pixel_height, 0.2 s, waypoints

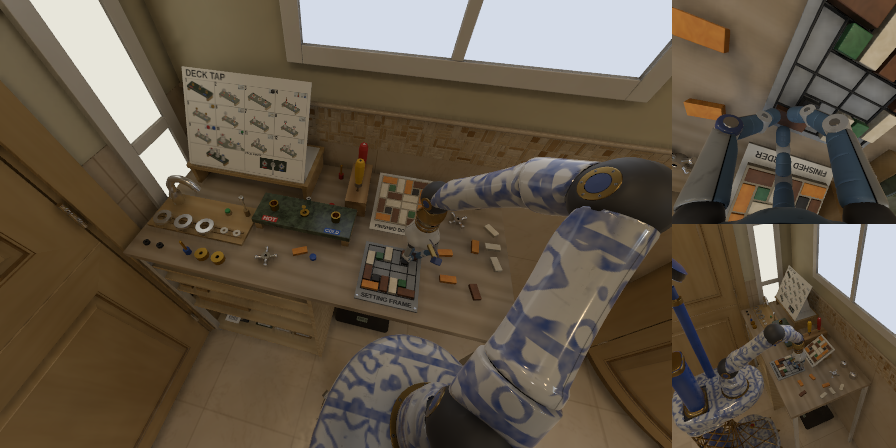R 232 719 434, 1 100 2, -94 1 33, 14, tips 0 -13 145, 13 5 146, -15 8 146. Base. Camera 751, 0 80 60, 100 0 0

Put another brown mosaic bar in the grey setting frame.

R413253032501499500486t500499500i496500499m505499498 B500500500
